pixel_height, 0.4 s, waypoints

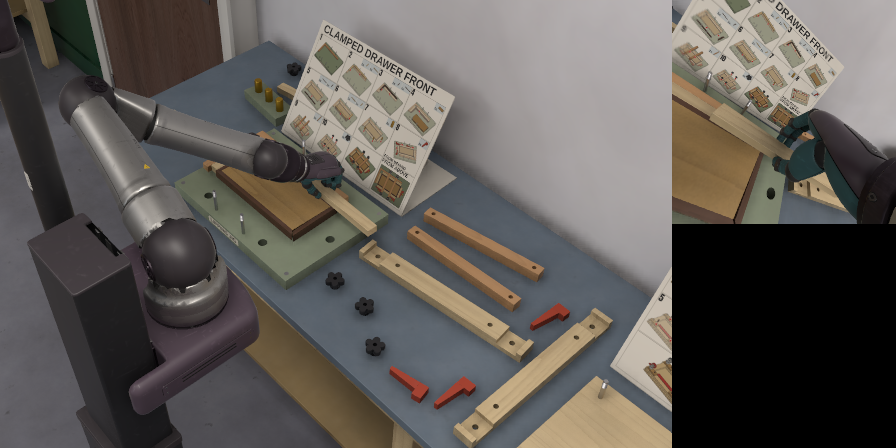R -32 1313 1410, 15 98 13, 74 -19 65, 20, tips 15 30 124, 23 66 125, 6 65 126, -10 43 56, -22 42 51. Base. Camera 1440, 0 71 70, 100 0 0

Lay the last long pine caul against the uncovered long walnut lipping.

R249180132500502500486t501516495i499492498m499490496r500500500l500500500 B500500500
